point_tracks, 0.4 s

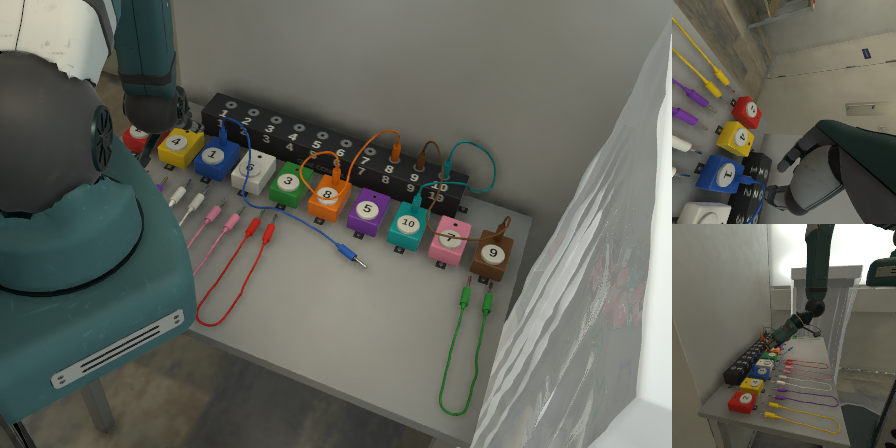R -247 -178 1150, 40 22 89, -62 -65 44, 11, tips 15 28 124, 15 66 125, 7 44 74. Base. Camera 1653, 9 -66 -75
0: (145.1, 91.6, 1.043)
1: (195.6, 124.5, 1.143)
2: (185.8, 113.8, 1.156)
3: (0.015, 0.028, 0.124)
4: (0.015, 0.066, 0.125)
5: (0.007, 0.044, 0.074)
base: (0.000, 0.000, 0.000)

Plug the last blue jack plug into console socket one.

0: (211.0, 102.3, 1.020)
1: (246.5, 153.6, 1.111)
2: (243.1, 139.5, 1.128)
4: (0.015, 0.065, 0.125)
5: (0.006, 0.044, 0.075)
